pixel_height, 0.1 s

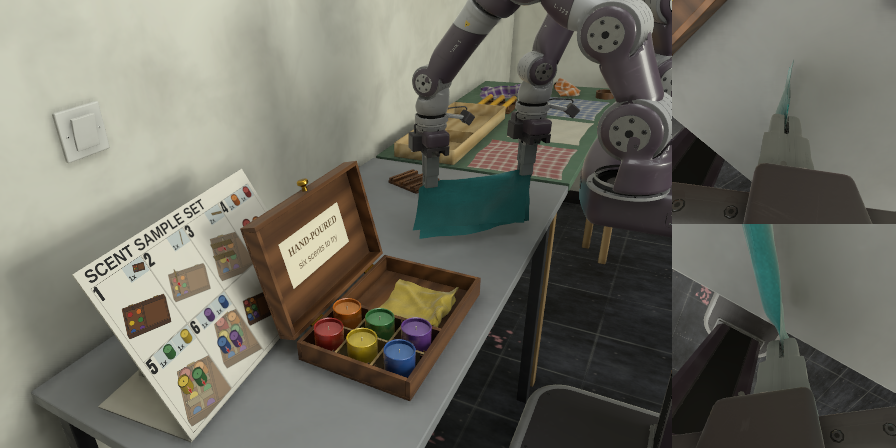R 402 479 1184, -2 100 0, -19 0 98, 2. L 180 478 1142, 0 100 1, -18 -1 98, 2. Base. Camera 650, -3 45 89, 100 6 0

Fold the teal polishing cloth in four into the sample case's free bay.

R524170170499503500500 L427181172500503501502 B500500500
